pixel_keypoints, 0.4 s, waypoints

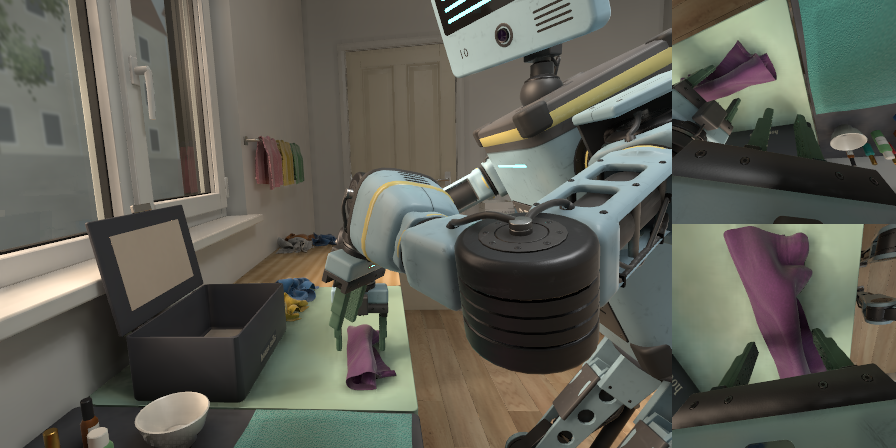R 50 244 822, 3 99 15, 100 -2 -6, 76. L 13 153 660, -22 92 33, -60 14 -78, 30. Base. Camera 389, -5 -99 -14

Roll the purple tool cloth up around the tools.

R521604503500688503547687503 L524540500
